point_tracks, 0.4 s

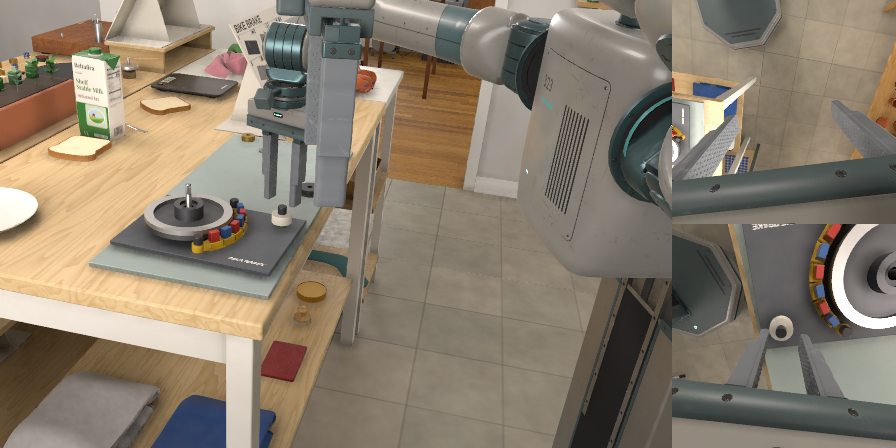R -94 -51 1162, -8 89 45, -86 -29 42, 42. L -11 -58 581, -7 89 45, 9 46 -88, 128. Base. Camera 565, 7 -89 -45
0: (284.6, 128.9, 1.107)
1: (296.2, 198.6, 1.149)
2: (267.3, 189.1, 1.175)
10: (331.5, 17.1, 0.527)
11: (329.5, 192.4, 0.516)
12: (316.3, 129.6, 0.647)
base: (0.000, 0.000, 0.000)

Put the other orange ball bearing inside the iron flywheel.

0: (280.7, 100.1, 1.195)
1: (291.4, 165.9, 1.235)
2: (265.2, 157.6, 1.263)
10: (332.1, 16.7, 0.527)
11: (330.1, 191.8, 0.516)
12: (316.8, 129.1, 0.647)
